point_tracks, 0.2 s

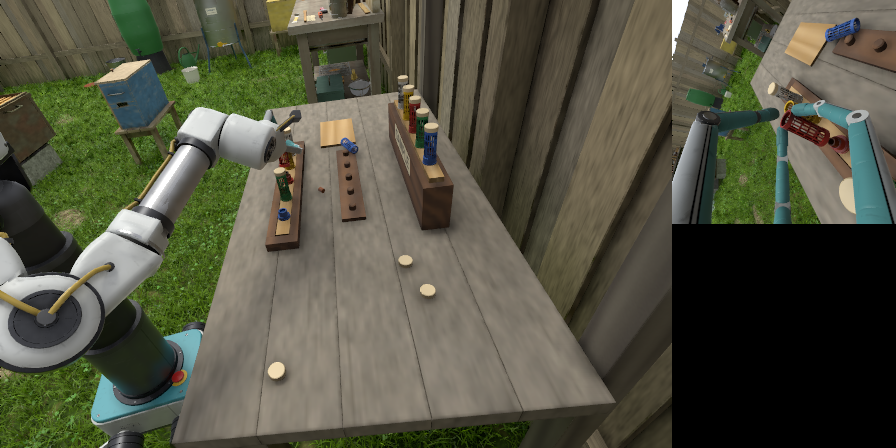R -139 -208 882, 3 -24 97, 14 96 24, 20, tips 0 -14 197, 18 8 198, -16 6 199. Base. Camera 1316, -12 -76 -63
0: (269.2, 140.4, 0.766)
1: (277.7, 131.3, 0.877)
2: (280.5, 147.7, 0.887)
3: (0.000, -0.014, 0.197)
4: (0.018, 0.008, 0.198)
5: (-0.016, 0.006, 0.199)
base: (0.000, 0.000, 0.000)

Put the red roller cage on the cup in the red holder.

0: (270.4, 149.1, 0.774)
1: (279.4, 142.1, 0.888)
2: (281.3, 152.2, 0.894)
3: (0.000, -0.013, 0.197)
4: (0.011, 0.006, 0.197)
5: (-0.008, 0.005, 0.197)
